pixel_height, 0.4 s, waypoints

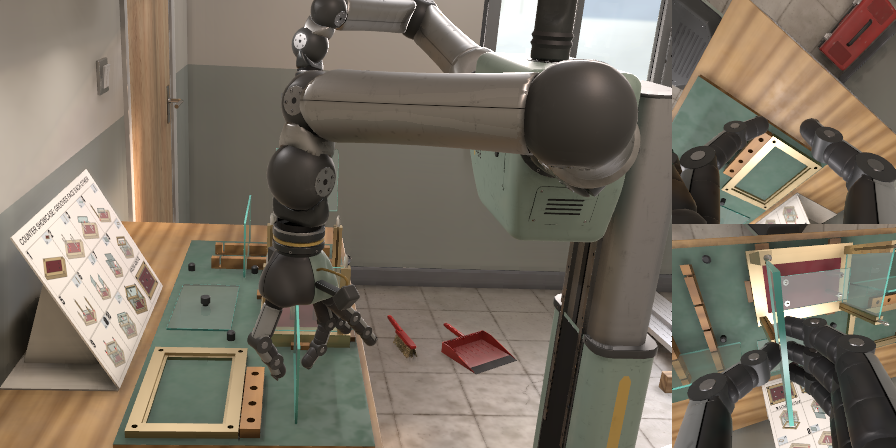R -42 346 1462, 2 95 -30, 5 -30 -95, 0, tips 0 -10 144, 23 6 146, 0 6 146, -23 6 146. L -29 437 776, 0 100 1, -79 0 -62, 26, tips 0 23 145, 23 -102 129, 0 -21 146, -23 -99 132. Base. Camera 656, 2 32 95, 100 -5 0

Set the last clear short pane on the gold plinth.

R307160303494501501501t500520489i500490495m500487494r500490495 L293359219t500500500i500500500m500499500r500496496 B500500500
